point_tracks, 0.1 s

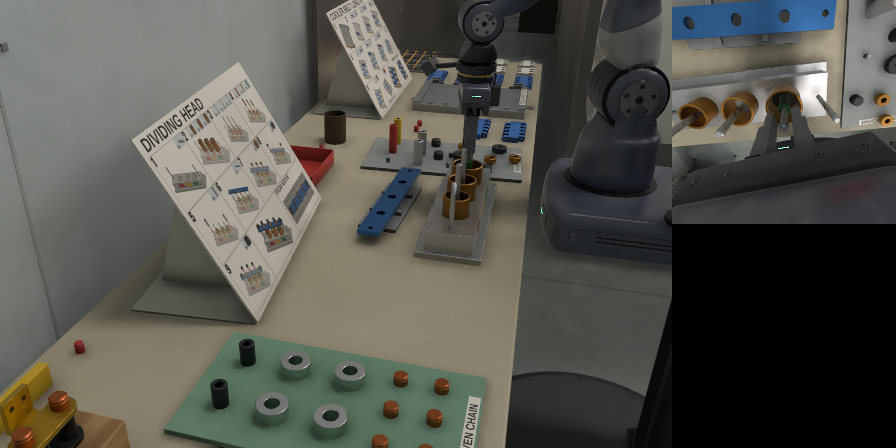R 246 -148 1228, 0 89 45, 11 -45 89, 22. Base. Camera 551, -1 -89 -46
0: (474.1, 79.0, 1.174)
1: (468.6, 147.1, 1.210)
2: (467.2, 139.3, 1.247)
base: (0.000, 0.000, 0.000)

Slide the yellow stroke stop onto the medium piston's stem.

0: (474.0, 57.3, 1.163)
1: (468.4, 126.6, 1.199)
2: (467.2, 119.4, 1.236)
